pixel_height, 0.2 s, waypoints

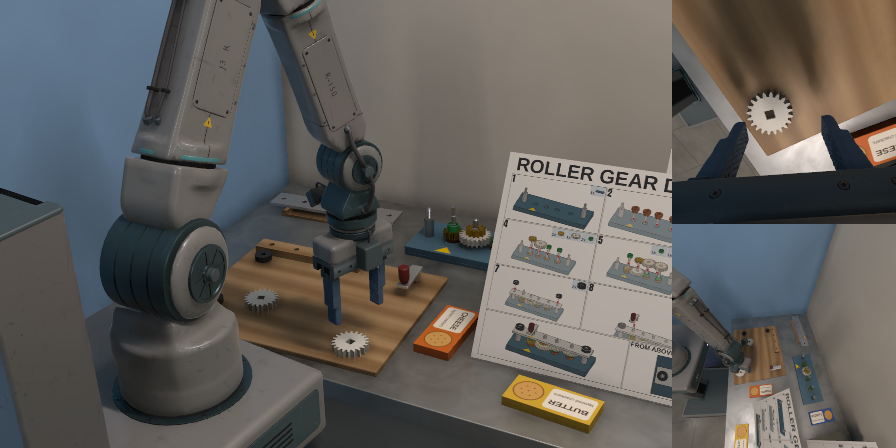R -4 690 1130, 0 100 0, 77 0 64, 69. Base. Camera 765, -2 44 90, 100 5 0

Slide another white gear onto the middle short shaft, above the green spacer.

R348324051500500500499 B500500500
